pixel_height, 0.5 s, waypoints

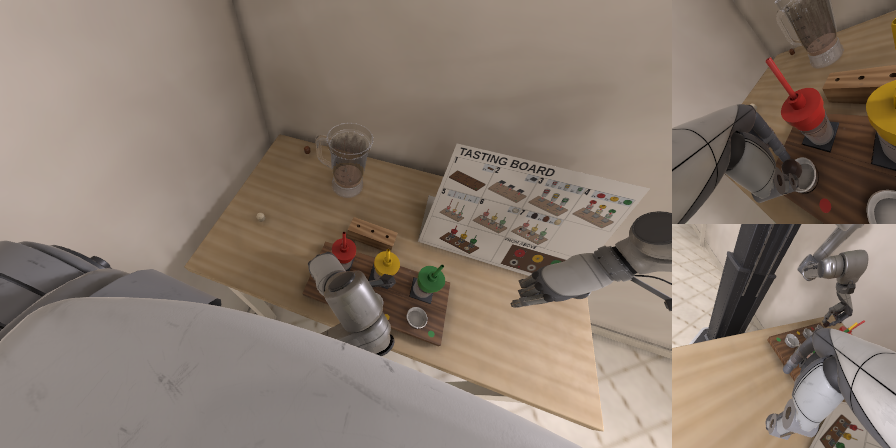R 438 593 163, 0 100 0, -99 0 -16, 40, tips 12 12 134, 16 90 136, 7 47 80, -11 44 71. L -13 645 228, 0 100 0, 49 0 -87, 10, tips 15 -30 134, 17 -65 136, 7 -48 68, -11 -47 60. Base. Head 21 58. Camera 726, 0 85 52, 100 0 0

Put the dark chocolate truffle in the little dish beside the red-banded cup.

R532300133500500500499t500500500i500500500m500500499r500500500 L330283052500500500490t501487497i502511496m500500500r500500500 B500500500 E499499
